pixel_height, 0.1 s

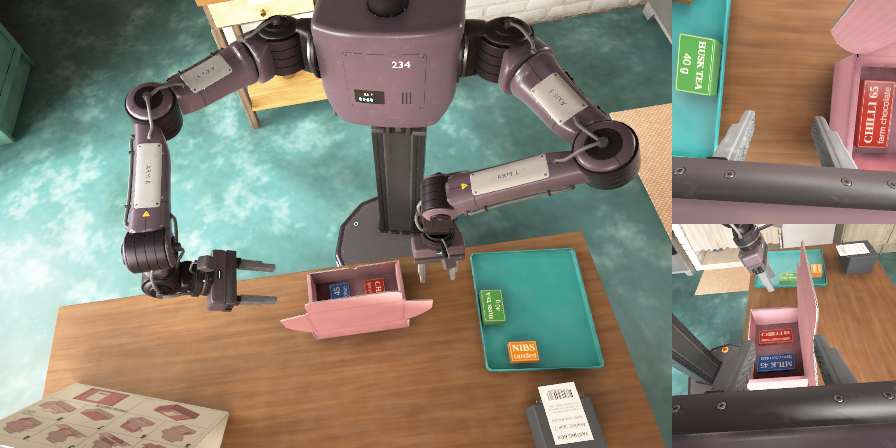R -249 906 360, 84 53 9, 10 0 -99, 59. L 104 1094 437, 2 96 -29, -100 0 -6, 59. Base. Camera 1207, -11 88 47, 99 12 0

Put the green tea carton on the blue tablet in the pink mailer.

R268283301500500500500 L459278104501503500500 B500500500
